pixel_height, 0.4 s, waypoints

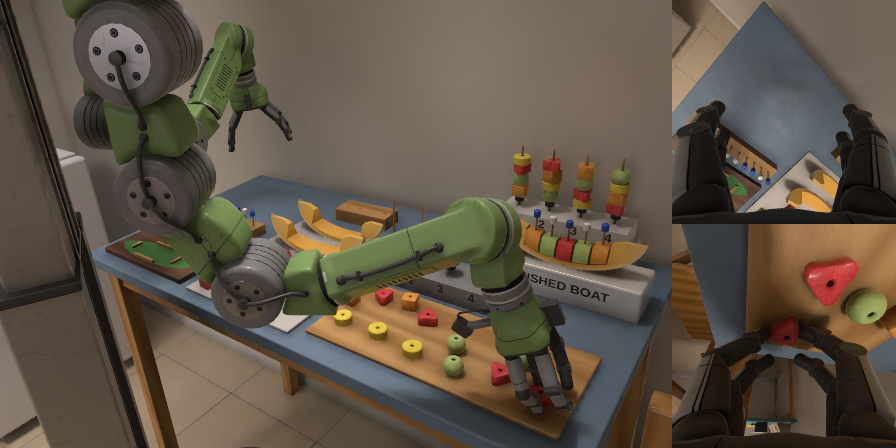R 244 551 591, 37 92 -15, 37 0 93, 28, tips 18 -21 147, 18 23 147, -18 20 147, -18 -20 147. L -228 408 1407, 8 98 19, 99 -10 7, 126, tips 18 74 147, 18 -74 147, -18 -74 147, -18 74 147. Base. Camera 583, -3 43 90, 100 8 0

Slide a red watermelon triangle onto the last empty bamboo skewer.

R550391032500500500483t500511494i500484494m500485494r500514494 L259137175 B500500500
